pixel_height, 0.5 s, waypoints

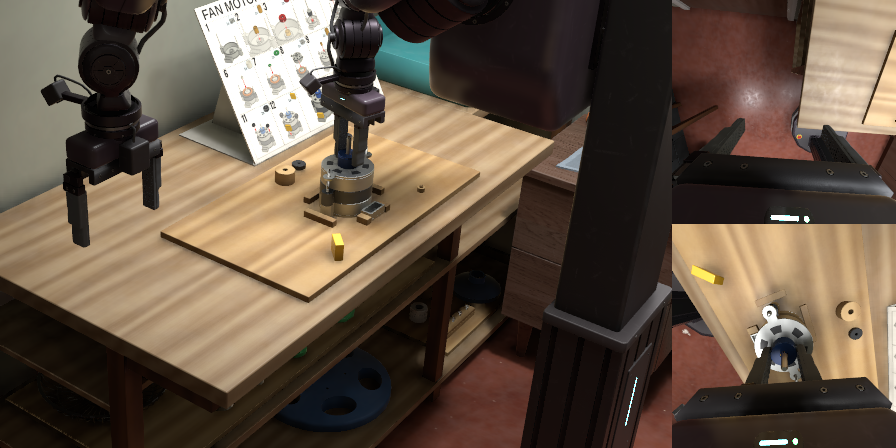R 70 841 1689, 0 100 0, -64 0 77, 35. L -231 701 1201, 0 100 0, 57 0 82, 110. Base. Camera 953, 3 50 86, 100 -6 0

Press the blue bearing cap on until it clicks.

R349151114500500500465 L116216251500500500500 B500500500
